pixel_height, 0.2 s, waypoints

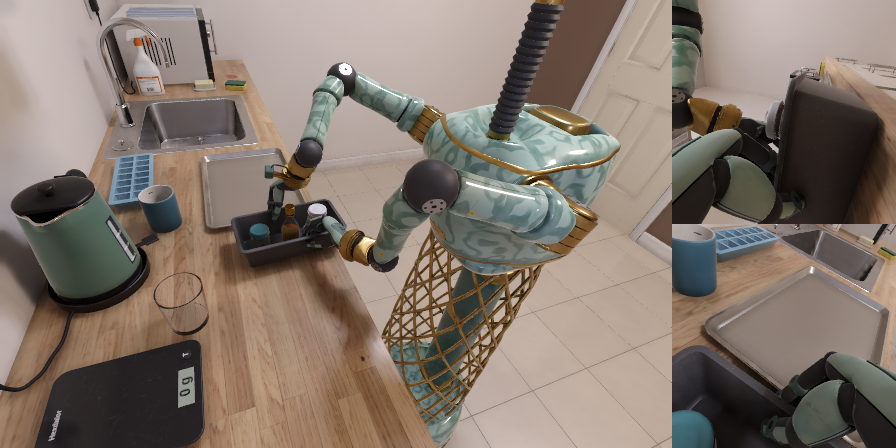R -128 508 636, -21 90 -37, -42 26 87, 3, tips 13 30 105, 18 46 106, 3 46 106. L -36 507 555, -73 65 19, 28 55 -79, 2, tips 13 -31 105, 18 -44 106, 3 -47 106. Camera 563, 3 64 77, 100 -5 0

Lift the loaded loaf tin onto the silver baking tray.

R272215056500500500497t500504499i500499499m500499499 L307239056500500500498t502484492i498512494m500508496
